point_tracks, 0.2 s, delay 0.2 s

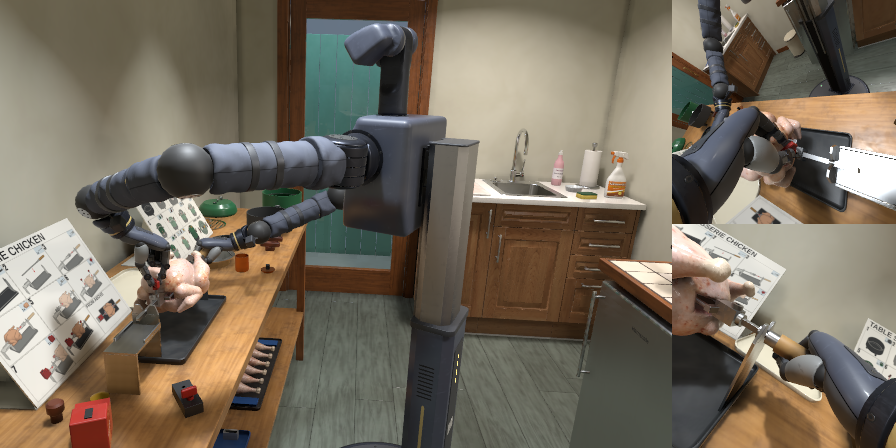R -425 139 1434, -53 85 -2, -82 -52 -23, 0, tips 40 75 92, 20 37 70, 6 36 68, -9 33 62, -21 32 59. L -417 129 1098, -3 96 28, -80 15 -59, 0, tips 17 -38 124, 16 -55 125, 6 -45 63, -11 -43 56, -22 -42 51. Base. Camera 613, 4 -96 -27
0: (215.4, 235.3, 1.436)
1: (197.0, 270.7, 1.436)
2: (191.1, 267.4, 1.431)
3: (0.040, 0.075, 0.092)
4: (0.020, 0.037, 0.070)
5: (0.006, 0.036, 0.068)
6: (-0.009, 0.033, 0.062)
7: (-0.021, 0.032, 0.059)
10: (150.2, 229.0, 1.065)
11: (149.9, 279.7, 1.092)
12: (158.7, 277.9, 1.104)
13: (0.017, -0.038, 0.124)
14: (0.016, -0.055, 0.125)
15: (0.006, -0.045, 0.063)
16: (-0.011, -0.043, 0.056)
17: (-0.022, -0.042, 0.051)
base: (0.000, 0.000, 0.000)

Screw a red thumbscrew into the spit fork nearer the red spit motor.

0: (216.9, 233.6, 1.444)
1: (197.6, 269.1, 1.431)
2: (191.8, 265.6, 1.428)
3: (0.037, 0.086, 0.080)
4: (0.022, 0.039, 0.065)
5: (0.006, 0.039, 0.064)
6: (-0.009, 0.036, 0.058)
7: (-0.019, 0.035, 0.056)
10: (151.0, 229.1, 1.065)
11: (150.8, 279.7, 1.093)
12: (159.9, 278.2, 1.102)
13: (0.018, -0.066, 0.111)
14: (0.022, -0.027, 0.110)
